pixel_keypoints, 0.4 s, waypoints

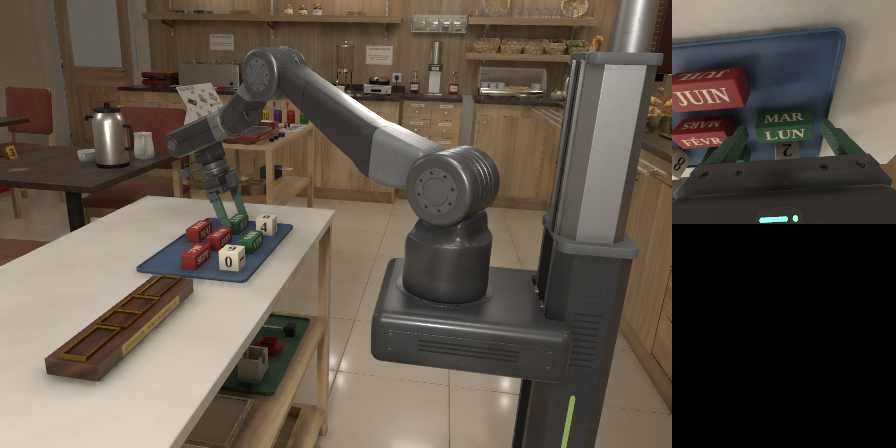R -266 -18 1409, 32 92 23, 19 -30 94, 104. Base. Camera 464, 2 -95 -31

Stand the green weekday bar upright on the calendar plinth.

R382430502390505502407485502 B500500500
